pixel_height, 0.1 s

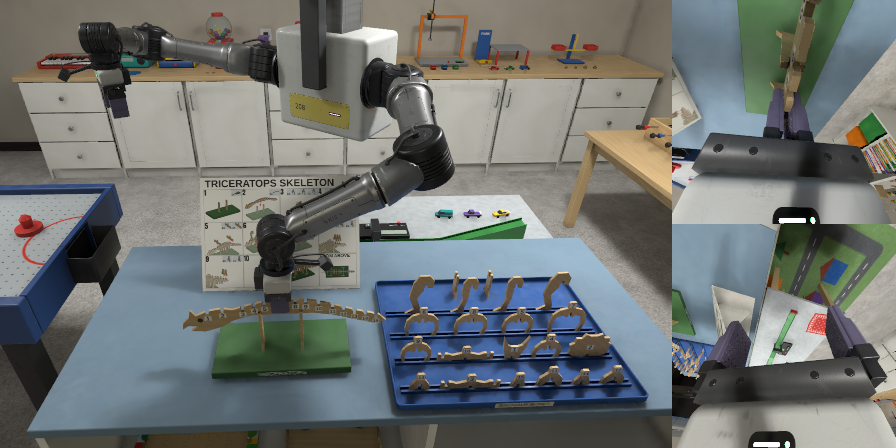R -580 394 1197, 0 100 0, -53 0 85, 94. L -116 673 739, -1 100 0, 7 0 -100, 6. Base. Camera 813, 0 53 84, 100 0 0

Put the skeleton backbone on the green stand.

R116106420 L279306135500500500494 B500500500
